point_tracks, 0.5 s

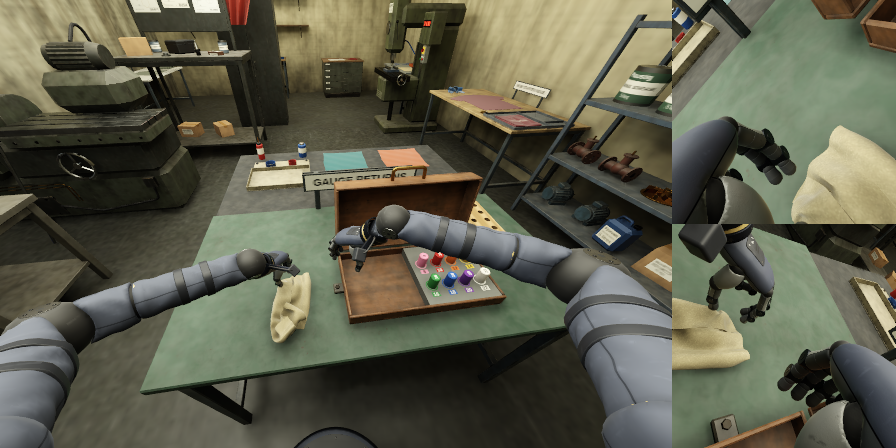R 30 107 643, 0 74 67, -80 -40 45, 62, tips 15 8 125, 21 85 125, 4 85 125, -13 85 121, -27 88 109. L -174 174 743, 0 74 67, -18 66 -73, 40, tips 15 -19 124, 24 -74 125, 7 -74 125, -10 -40 66, -21 -39 60. Base. Head 0 42. Camera 682, 0 -74 -67
0: (346.7, 230.0, 0.562)
1: (357.3, 267.3, 0.624)
2: (334.0, 253.6, 0.661)
3: (0.015, 0.008, 0.125)
4: (0.021, 0.085, 0.125)
5: (0.004, 0.085, 0.125)
6: (-0.013, 0.085, 0.121)
7: (-0.027, 0.088, 0.109)
10: (276.3, 251.7, 0.662)
11: (279.3, 283.3, 0.721)
12: (285.6, 268.3, 0.764)
13: (0.015, -0.019, 0.124)
14: (0.024, -0.074, 0.125)
15: (0.007, -0.074, 0.125)
16: (-0.010, -0.040, 0.066)
17: (-0.021, -0.039, 0.060)
base: (0.000, 0.000, 0.000)
head: (0.003, 0.733)

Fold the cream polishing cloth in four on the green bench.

0: (346.6, 230.0, 0.563)
1: (357.1, 267.2, 0.624)
2: (334.0, 253.6, 0.661)
3: (0.015, 0.009, 0.125)
6: (-0.013, 0.086, 0.121)
7: (-0.027, 0.087, 0.109)
10: (278.5, 258.0, 0.682)
11: (281.3, 288.2, 0.741)
12: (287.3, 273.3, 0.785)
14: (0.024, -0.075, 0.126)
16: (-0.010, -0.041, 0.066)
17: (-0.021, -0.040, 0.059)
head: (0.005, 0.733)
